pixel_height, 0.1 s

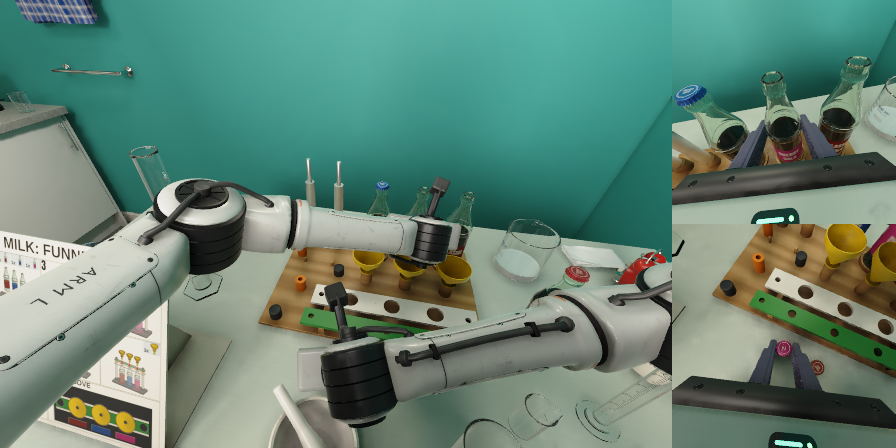R 11 492 246, -4 86 50, 100 0 8, 28. L 191 407 522, 22 53 82, 96 1 -26, 58. Base. Head 12 38. Camera 523, 0 61 79, 100 0 0

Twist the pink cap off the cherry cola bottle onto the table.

R341358020500500500490 L415223116500500500491 B500500500
